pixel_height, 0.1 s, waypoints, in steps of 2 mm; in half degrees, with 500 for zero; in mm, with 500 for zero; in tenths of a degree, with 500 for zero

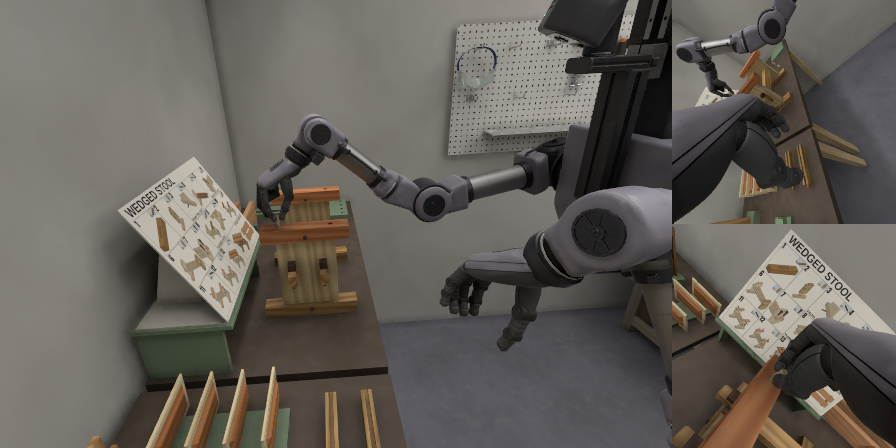R -163 322 800, -5 100 -2, -96 -5 -27, 4, tips 15 36 124, 21 54 125, 5 55 125, -12 43 56, -28 40 51. L 194 341 402, -25 97 -4, 28 3 -96, 57, tips 15 -11 124, 24 -82 126, 5 -82 126, -14 -83 121, -36 -83 109. Base. Camera 1416, -2 40 91, 100 5 0

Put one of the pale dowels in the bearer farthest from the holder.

R276218542501499500496t501509497i500496499m500495498r500499501l500499501 L485321537501500500501t500500500i500500500m500500500r500500500l500501500 B500500500
